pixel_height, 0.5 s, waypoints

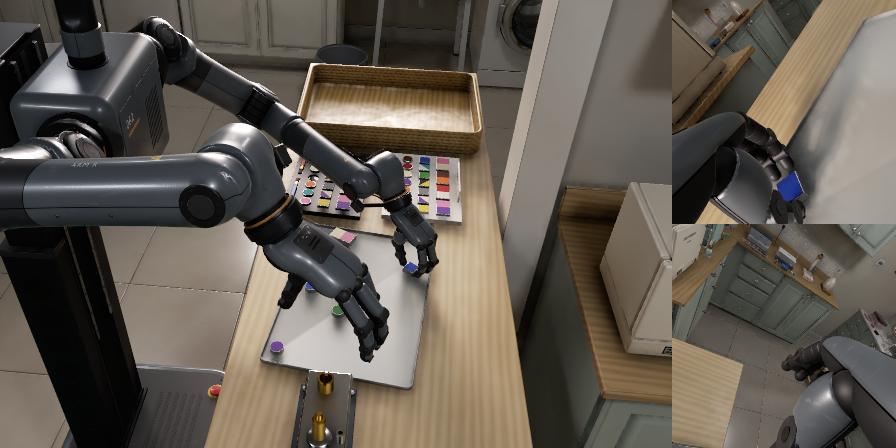R 6 582 540, 0 100 0, 91 0 -41, 96, tips 17 -13 122, 29 106 123, 6 107 125, -18 107 121. L 190 1009 1091, 4 100 -3, -73 5 68, 31, tips 17 -23 123, 26 -71 125, 6 -70 124, -13 -40 66. Base. Camera 1033, 1 63 77, 100 -2 0

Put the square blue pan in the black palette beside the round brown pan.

R330314451t500500500 L410266019500500500480t500498500i500505500m500505501r500500501 B500500500
